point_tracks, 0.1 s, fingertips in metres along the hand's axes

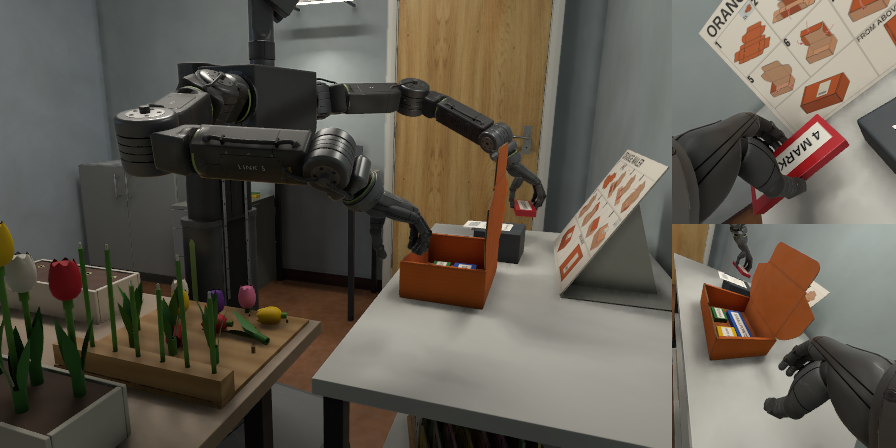R 100 40 794, 12 89 43, 95 -23 23, 40, tips 13 13 105, 18 66 105, 3 66 105, -11 66 102, -23 68 91. L 519 -52 1346, -4 97 25, -96 -11 27, 46, tips 13 -9 104, 18 -67 105, 3 -67 105, -11 -67 102, -23 -63 92. Base. Camera 413, 0 -97 -23
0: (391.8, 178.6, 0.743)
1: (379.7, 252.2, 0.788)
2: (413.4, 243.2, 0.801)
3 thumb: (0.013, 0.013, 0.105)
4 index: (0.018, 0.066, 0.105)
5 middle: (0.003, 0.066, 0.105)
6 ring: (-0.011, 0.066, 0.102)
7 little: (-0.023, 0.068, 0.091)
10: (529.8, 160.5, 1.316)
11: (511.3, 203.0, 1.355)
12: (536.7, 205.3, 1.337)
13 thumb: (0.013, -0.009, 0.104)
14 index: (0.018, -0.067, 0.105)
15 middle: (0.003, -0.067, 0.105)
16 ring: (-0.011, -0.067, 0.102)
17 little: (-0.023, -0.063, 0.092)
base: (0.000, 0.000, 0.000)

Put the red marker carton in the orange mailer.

0: (391.7, 178.6, 0.743)
1: (379.7, 252.2, 0.787)
2: (413.3, 243.2, 0.801)
3 thumb: (0.012, 0.014, 0.105)
7 little: (-0.024, 0.067, 0.092)
10: (518.3, 149.6, 1.277)
11: (501.3, 193.4, 1.317)
12: (521.4, 195.8, 1.301)
13 thumb: (0.013, -0.025, 0.103)
14 index: (0.017, -0.058, 0.104)
15 middle: (0.003, -0.061, 0.104)
16 ring: (-0.011, -0.065, 0.101)
17 little: (-0.023, -0.062, 0.092)
